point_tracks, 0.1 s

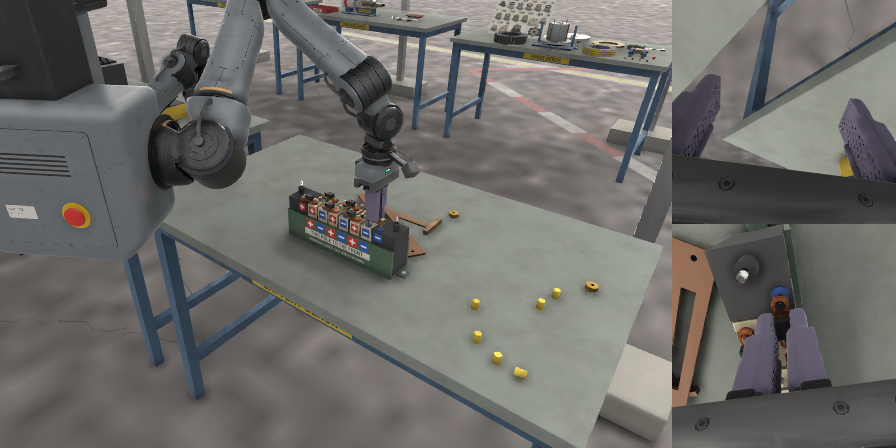R 84 -24 1036, 0 86 52, -62 40 -67, 12. L -385 -347 1483, 1 61 79, -100 -3 4, 94. Base. Camera 660, 1 -85 -52
0: (376.9, 160.1, 0.974)
1: (378.3, 209.1, 1.047)
2: (369.9, 214.9, 1.025)
10: (199.8, 76.1, 1.388)
11: (190.5, 109.1, 1.485)
12: (227.4, 110.0, 1.481)
base: (0.000, 0.000, 0.000)

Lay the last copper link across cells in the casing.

0: (377.4, 161.8, 0.975)
1: (377.4, 211.7, 1.044)
2: (372.1, 215.4, 1.031)
10: (199.8, 76.1, 1.388)
11: (190.5, 109.1, 1.485)
12: (227.3, 110.0, 1.481)
